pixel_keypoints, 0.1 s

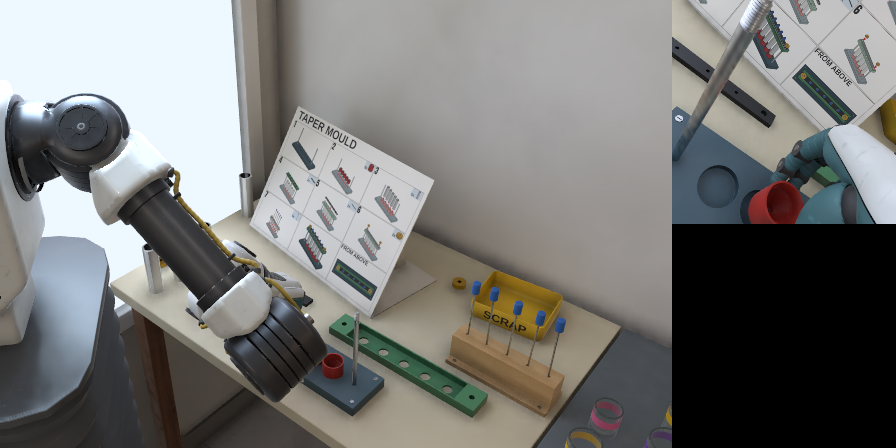R -112 179 1315, -1 83 56, 64 -42 64, 31, tips 15 23 124, 23 68 126, 6 68 125, -10 43 56, -22 42 51. Base. Camera 1729, 1 -83 -56

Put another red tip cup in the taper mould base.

R437566501432650505445635497t501511498i499495499m500494499r500500500l500500500 B500500500
